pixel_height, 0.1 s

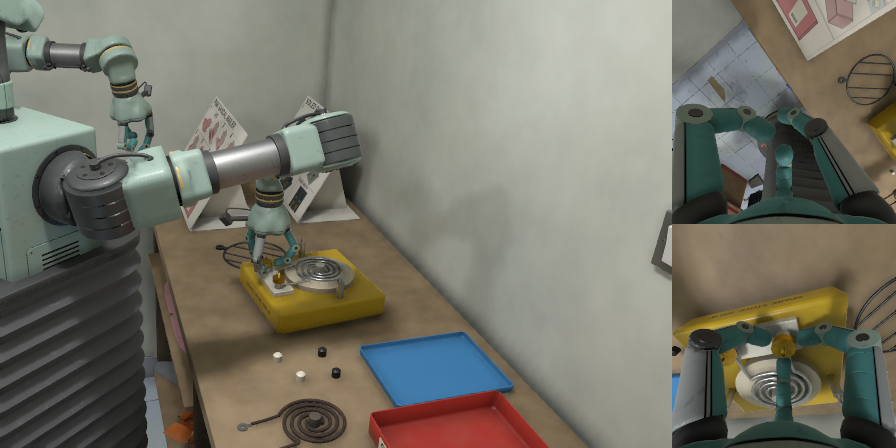R -99 675 1291, 0 100 0, 27 0 96, 31, tips 0 -24 133, 20 12 133, -21 12 132. L -436 517 1554, 13 97 22, 95 -18 23, 10, tips 0 -1 147, 16 -9 108, -17 -9 108. Base. Camera 756, 3 40 92, 100 -8 0

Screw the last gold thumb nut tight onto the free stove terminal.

R265265082500467500499t500500499i500500500m500500500 L140148238t500500500i500500500m500500500 B500500500
